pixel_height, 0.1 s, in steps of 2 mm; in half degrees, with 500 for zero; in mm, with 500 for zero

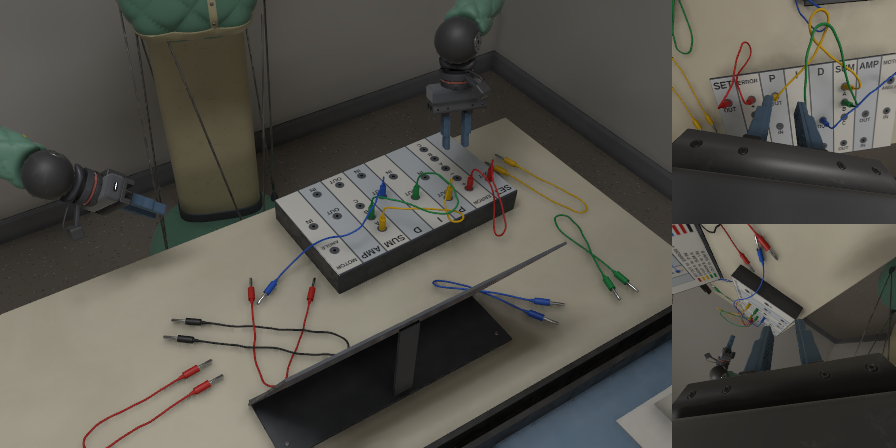R -350 949 1015, 75 62 23, -65 64 41, 29. L 243 906 1175, 6 97 -25, -98 0 -21, 29. Camera 1938, 0 70 72, 100 0 0

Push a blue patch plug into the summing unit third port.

R161213491516519491500 L459142516500500500500
